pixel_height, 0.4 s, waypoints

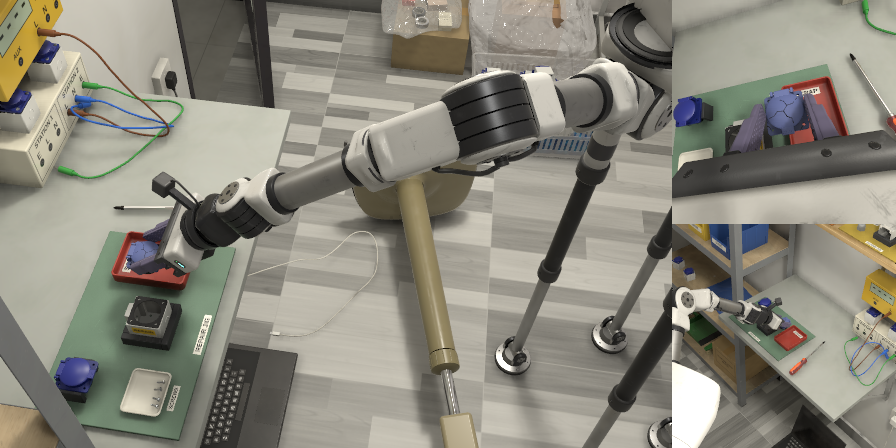R -286 965 693, -75 65 14, 17 -2 98, 49. Base. Camera 1066, 0 79 61, 100 0 0

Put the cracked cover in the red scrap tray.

R151246064500500500490 B500500500
